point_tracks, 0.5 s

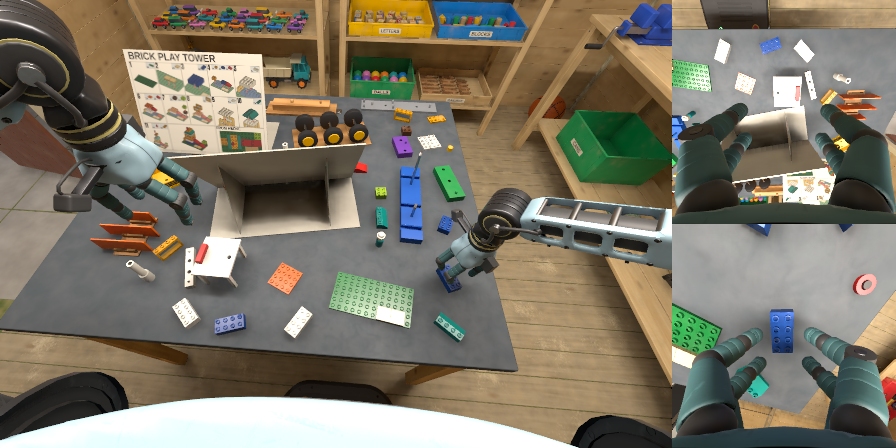R 285 106 654, 0 56 83, 95 -26 18, 42, tips 19 -29 131, 19 29 131, -19 29 131, -19 -29 131. L -264 -29 420, -3 53 85, -100 -10 2, 75, tips 19 46 131, 19 -46 131, -19 -46 131, -19 45 131. Base. Head 4 56. Camera 1466, 0 -56 -83
0: (478.6, 242.6, 0.555)
1: (445.0, 272.1, 0.649)
2: (468.0, 264.5, 0.660)
3: (0.019, -0.029, 0.131)
4: (0.019, 0.029, 0.131)
5: (-0.019, 0.029, 0.131)
6: (-0.019, -0.029, 0.131)
10: (106.6, 142.5, 0.318)
11: (128.4, 201.0, 0.421)
12: (190.6, 207.0, 0.419)
13: (0.019, 0.046, 0.131)
14: (0.019, -0.046, 0.131)
15: (-0.019, -0.046, 0.131)
16: (-0.019, 0.045, 0.131)
base: (0.000, 0.000, 0.000)
head: (0.072, 0.978)

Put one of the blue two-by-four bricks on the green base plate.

0: (471.5, 249.6, 0.579)
1: (439.6, 277.2, 0.673)
2: (462.8, 269.5, 0.684)
3: (0.019, -0.030, 0.131)
4: (0.019, 0.030, 0.131)
6: (-0.019, -0.030, 0.131)
10: (106.7, 142.5, 0.318)
11: (128.5, 201.0, 0.421)
12: (190.8, 207.0, 0.419)
14: (0.019, -0.045, 0.131)
